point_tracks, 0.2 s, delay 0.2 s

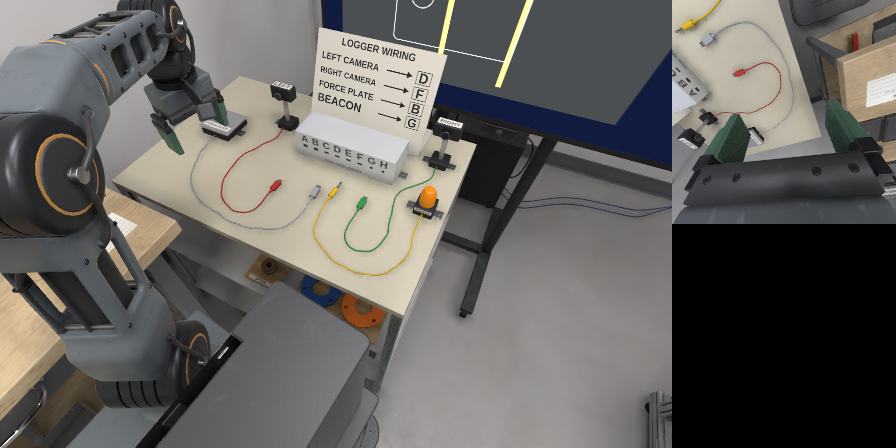R -260 -175 661, 3 60 80, -64 62 -45, 93. Base. Camera 706, -3 -60 -80
0: (171.2, 69.0, 0.565)
1: (220.4, 114.9, 0.687)
2: (171.0, 145.5, 0.636)
base: (0.000, 0.000, 0.000)

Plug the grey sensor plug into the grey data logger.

0: (218.2, 89.1, 0.621)
1: (248.4, 138.6, 0.723)
2: (221.8, 146.3, 0.711)
